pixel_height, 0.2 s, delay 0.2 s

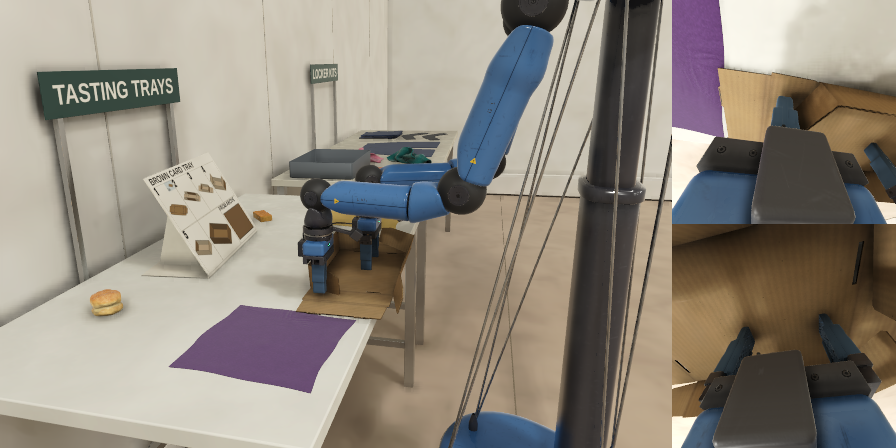R 81 516 1408, 0 100 0, 25 0 97, 94. L -51 504 1189, 0 100 0, 24 0 97, 0. Base. Camera 531, -1 28 96, 100 2 0

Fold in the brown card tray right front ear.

R369262003500500499501 L331279025500500499500 B500500500
